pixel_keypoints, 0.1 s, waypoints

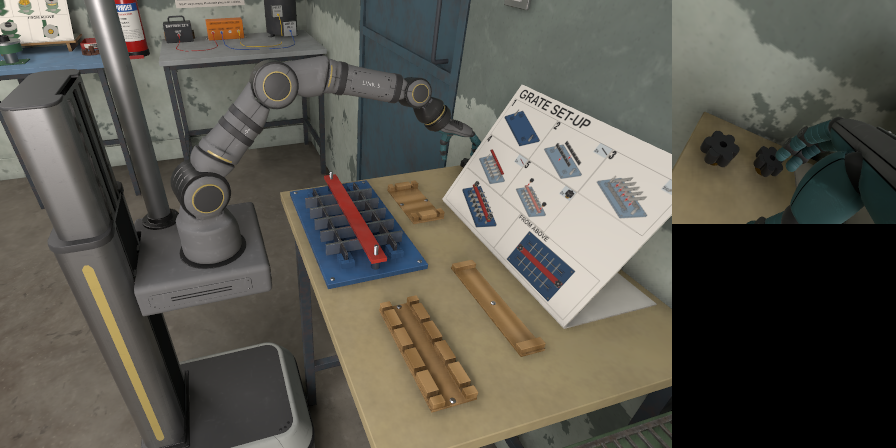R 307 -172 1086, 15 72 68, 98 -5 -17, 57, tips 12 5 105, 20 74 105, 5 74 106. Base. Camera 1408, -1 -82 -57

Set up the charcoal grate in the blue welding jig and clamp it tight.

R631334535612397535646391533t500500500i500500500m500500500 B500501500
